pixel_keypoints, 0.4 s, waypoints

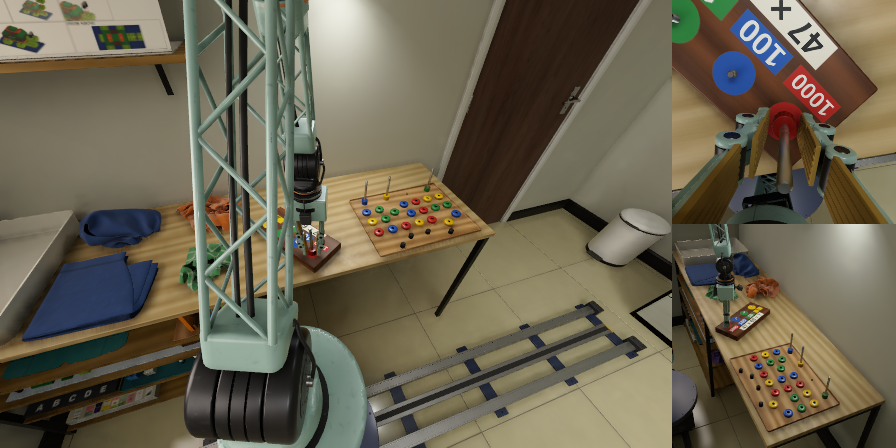R -85 84 869, 0 72 69, 100 2 -2, 35. Base. Head -108 44. Camera 727, 0 -72 -69

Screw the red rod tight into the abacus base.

R473497500472534497478533503 B500500500
